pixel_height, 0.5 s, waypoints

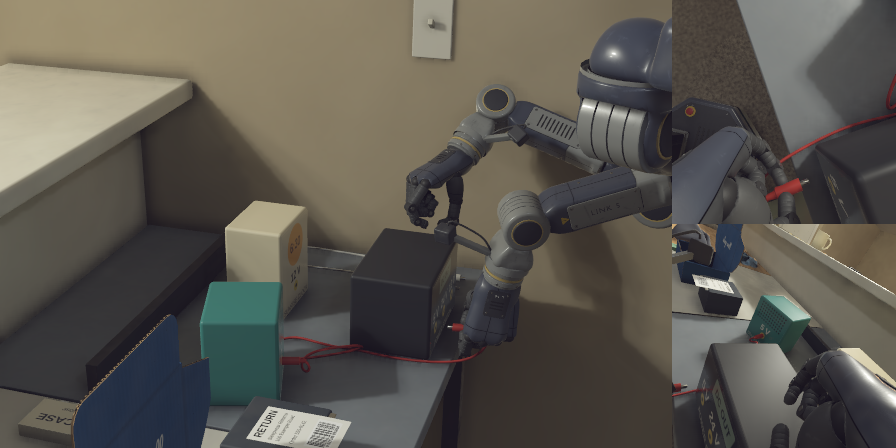R 157 674 1553, -10 95 -29, -86 -23 -45, 10, tips 17 29 107, 18 65 108, 6 44 74, -10 40 66, -22 39 60. L 201 783 1415, -15 67 72, 15 -71 69, 0, tips 19 -35 106, 19 -56 108, 7 -45 62, -10 -43 56, -22 -42 50. Base. Camera 831, 0 39 92, 100 0 0

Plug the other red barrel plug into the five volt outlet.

R430230156t500500500i500500500m500500500r500500500l500500500 L463332032500500500499t502493497i501507496m500501501r500500500l501500500 B500500500
